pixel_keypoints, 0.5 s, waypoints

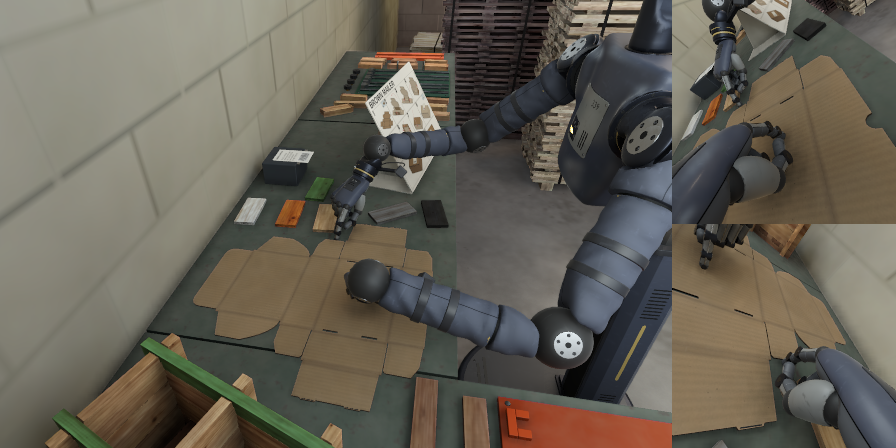R 36 9 1209, -4 86 51, -71 33 -62, 0, tips 33 78 95, 27 106 122, 6 40 64, -10 38 59, -22 37 55. L 76 180 959, 3 77 63, 1 63 -77, 0, tips 32 -78 94, 29 -110 121, 5 -40 64, -10 -38 59, -22 -38 54. Base. Camera 1528, -4 -82 -58

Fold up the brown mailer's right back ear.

R517443502514503496509505496t501500500i502506498m500500500r500500500l500500501 L534568508535634504534624504t500500500i498506502m500500500r500500500l500500500 B500500500
